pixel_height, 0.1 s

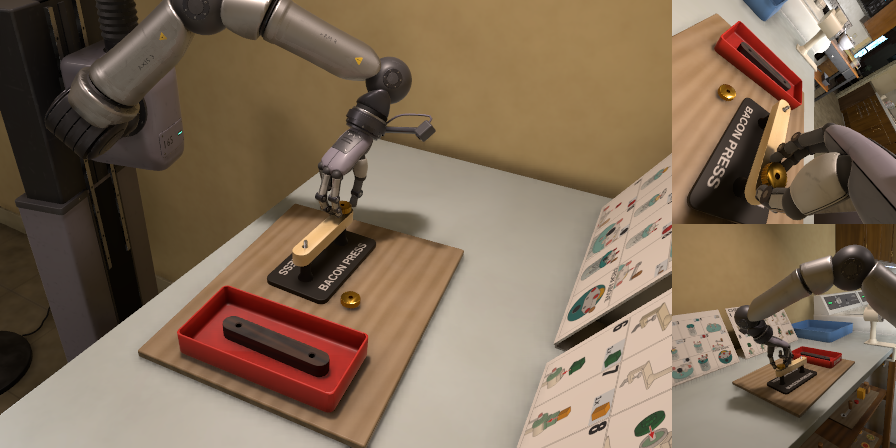R 25 467 777, 1 100 0, -75 1 -67, 26, tips 14 20 104, 21 57 106, 5 59 106, -9 36 47. Base. Camera 559, 1 54 84, 100 -3 0

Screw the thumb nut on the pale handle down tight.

R343203093499431501509t500495500i500507500m500505500r500500501 B500500500
